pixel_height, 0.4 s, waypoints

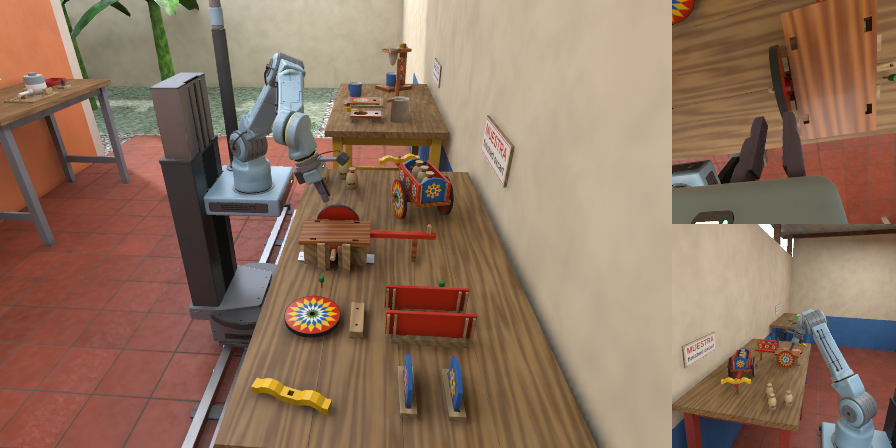R -34 489 1000, 39 92 -3, -8 0 -100, 19. Base. Camera 637, -1 50 87, 100 1 0

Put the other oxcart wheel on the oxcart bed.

R324181169500500499481 B500500500
